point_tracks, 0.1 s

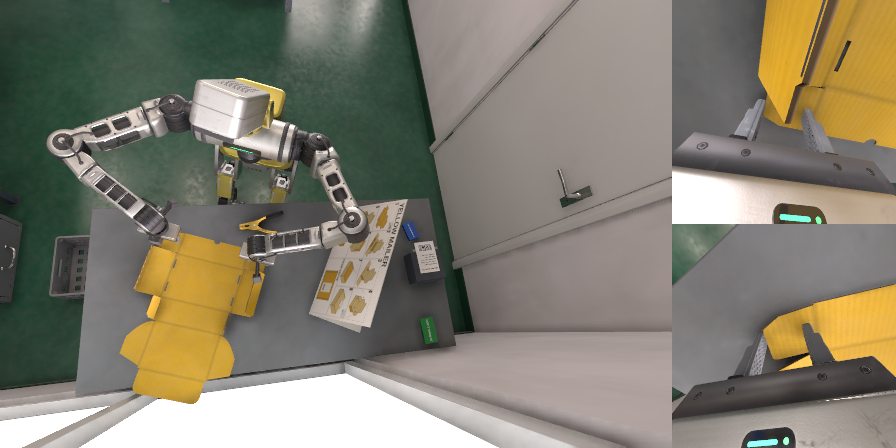R -570 45 1202, -18 29 94, 96 26 11, 51. L -270 126 1239, -19 29 94, -96 -26 -12, 51. Base. Camera 1268, 19 -29 -94
0: (156.8, 226.3, 1.090)
1: (156.3, 233.6, 1.199)
2: (177.5, 239.0, 1.206)
10: (257.3, 251.8, 1.126)
11: (247.6, 256.5, 1.234)
12: (267.7, 261.5, 1.243)
base: (0.000, 0.000, 0.000)

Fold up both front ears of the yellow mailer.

0: (157.8, 225.1, 1.073)
1: (157.4, 232.6, 1.181)
2: (178.6, 238.0, 1.189)
10: (255.0, 249.7, 1.107)
11: (245.3, 254.8, 1.215)
12: (265.4, 259.8, 1.224)
